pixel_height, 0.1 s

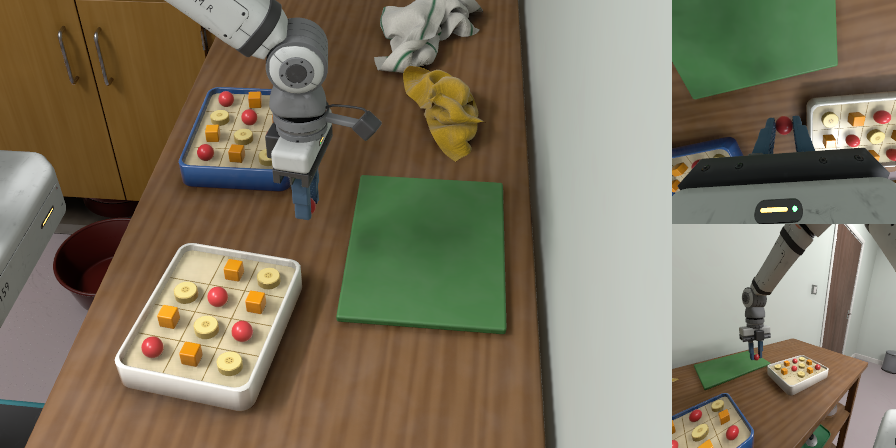R -63 734 865, -1 100 0, -26 0 -96, 24. Base. Camera 840, -2 67 74, 100 3 0

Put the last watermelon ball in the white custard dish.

R266212105500500500499 B500500500
